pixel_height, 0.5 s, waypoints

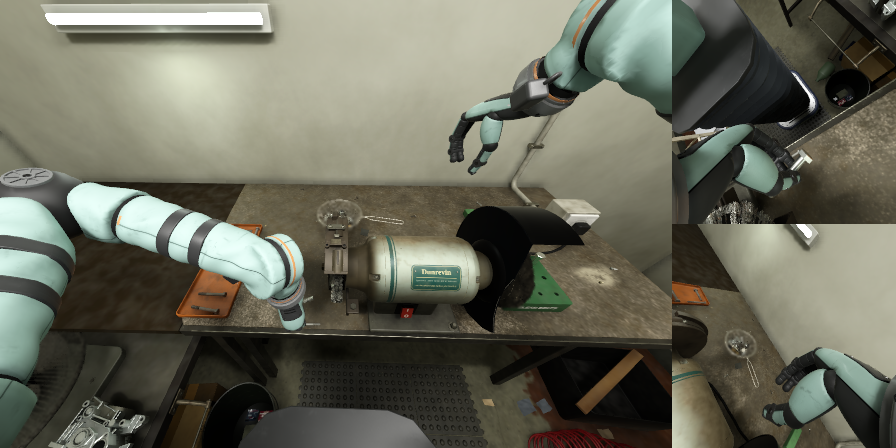R 216 179 347, 0 100 0, -26 0 96, 28, tips 13 19 105, 18 59 105, 3 60 106. L -87 450 232, -4 75 66, -24 -65 72, 5, tips 14 -30 104, 18 -48 105, 4 -48 104. Base. Head 2 40. Camera 552, 0 68 73, 100 0 0

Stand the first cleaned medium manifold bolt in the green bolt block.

R464160373500500500501t500500500i500500500m500501500 L284294103476451480495t500486495i499510496m500504498 B500500500
